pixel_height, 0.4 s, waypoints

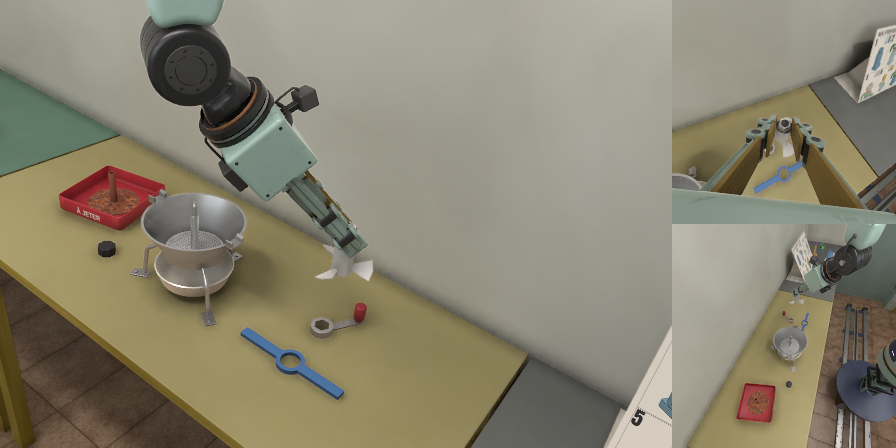R 74 496 724, 61 76 23, 35 0 -94, 28. Camera 714, 7 55 83, 99 -12 0

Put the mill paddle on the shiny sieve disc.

R257175256501496500472
